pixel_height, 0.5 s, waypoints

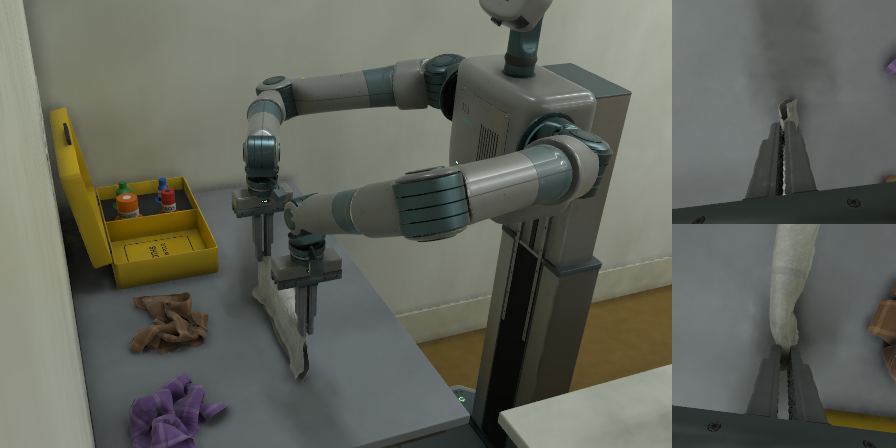R -134 916 1457, 0 100 0, -93 0 -37, 9. L -27 918 1190, 0 100 0, -93 0 -37, 4. Base. Camera 1045, 2 49 87, 100 -4 0

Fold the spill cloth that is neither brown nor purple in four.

R281269076500500500497 L325342074500500500500 B500500500
